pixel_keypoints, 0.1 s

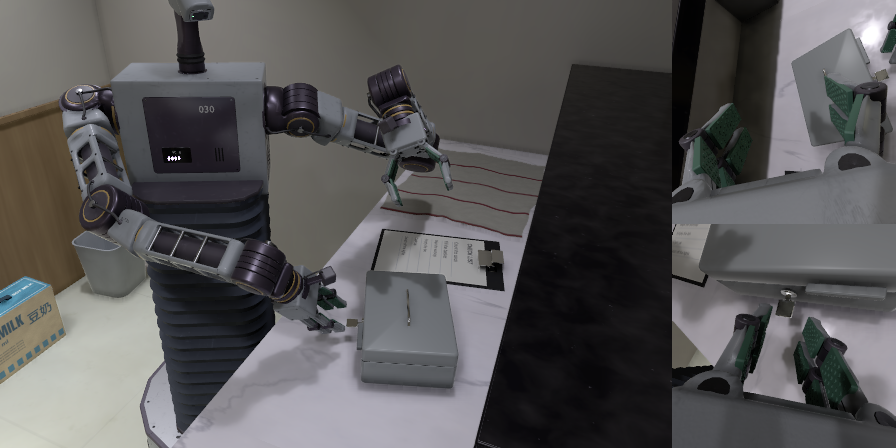R -11 179 1043, 51 46 73, -8 86 -50, 37. L 166 -63 1021, 24 93 -27, -92 31 23, 90. Camera 1638, 1 -87 -49

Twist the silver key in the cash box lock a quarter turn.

R461602504 L567367500
